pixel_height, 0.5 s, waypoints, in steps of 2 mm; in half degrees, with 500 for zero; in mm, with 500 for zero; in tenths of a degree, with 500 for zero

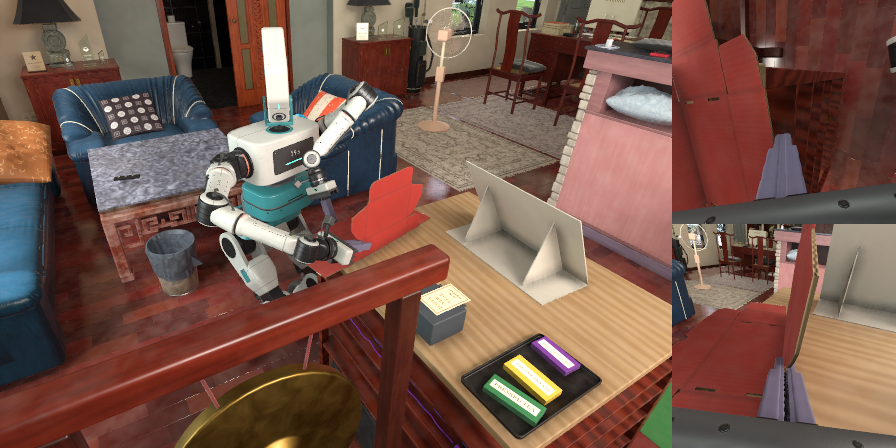R 95 770 1108, 67 38 63, 67 4 -74, 2. L -3 829 1308, 33 87 -37, -59 49 64, 0. Base. Camera 1680, 0 53 85, 100 0 0

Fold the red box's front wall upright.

R365245453500500500498 L338218447515499513501 B500500500
